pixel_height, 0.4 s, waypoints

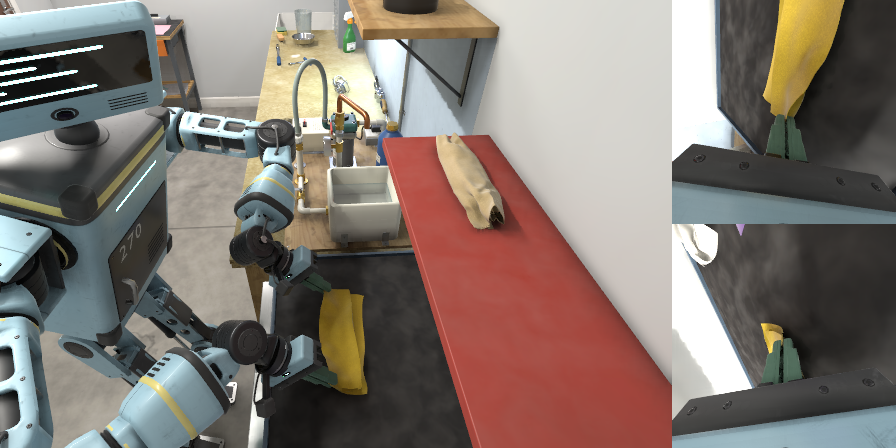R -10 715 350, 70 71 4, -71 70 -5, 2. L -24 713 570, 71 70 4, -70 71 -3, 2. Base. Camera 746, 0 67 74, 100 0 0

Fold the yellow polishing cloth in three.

R326380026500500500498 L321288027500500500498 B500500500
